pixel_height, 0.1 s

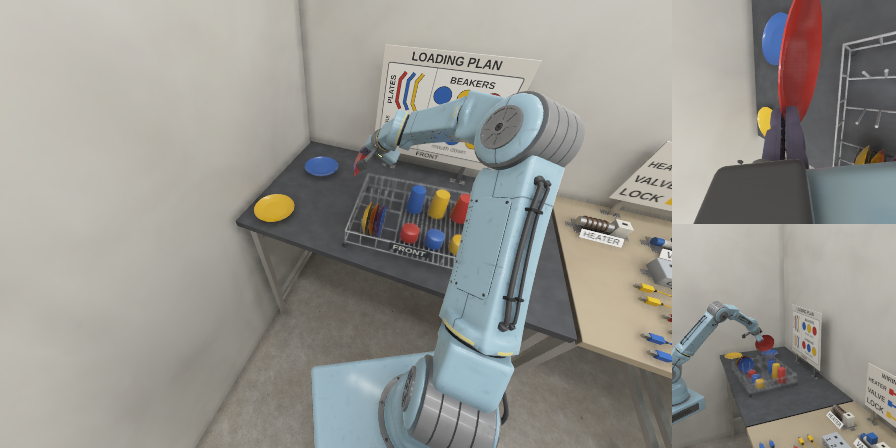R 92 444 730, -41 67 62, 81 58 -10, 2. Base. Camera 679, 0 73 68, 100 0 0

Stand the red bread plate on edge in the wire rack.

R376147261487487496498 B500500500
